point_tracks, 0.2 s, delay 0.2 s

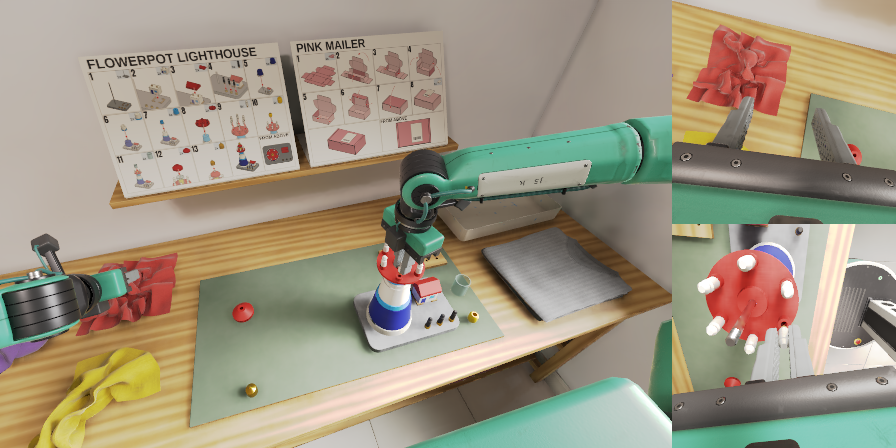R 134 82 596, 0 72 69, 49 60 -63, 11. L -457 115 610, -25 0 97, 94 -23 24, 61. Base. Head -15 44. Camera 1553, 0 -72 -69
0: (412.0, 220.5, 0.513)
1: (396.7, 258.6, 0.606)
2: (406.4, 269.1, 0.587)
10: (79.5, 291.7, 0.494)
11: (135.4, 273.4, 0.620)
12: (91.3, 284.3, 0.600)
base: (0.000, 0.000, 0.000)
head: (-0.259, 0.763)

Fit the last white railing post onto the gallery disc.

0: (411.9, 222.2, 0.516)
1: (398.3, 261.6, 0.605)
2: (404.6, 268.4, 0.593)
10: (79.5, 291.6, 0.494)
11: (135.4, 273.3, 0.620)
12: (91.3, 284.2, 0.600)
